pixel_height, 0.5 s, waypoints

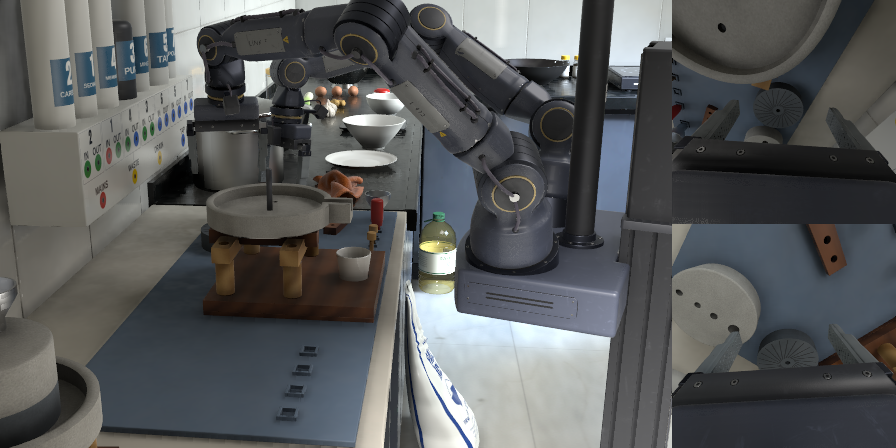R -113 448 1713, -9 99 -10, 69 -1 -72, 110. L -195 364 1510, -2 98 17, -99 0 -14, 110. Base. Camera 565, 0 30 95, 100 0 0

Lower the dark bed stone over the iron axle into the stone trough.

R257204078498492504499 L215169181500572501500 B500500500
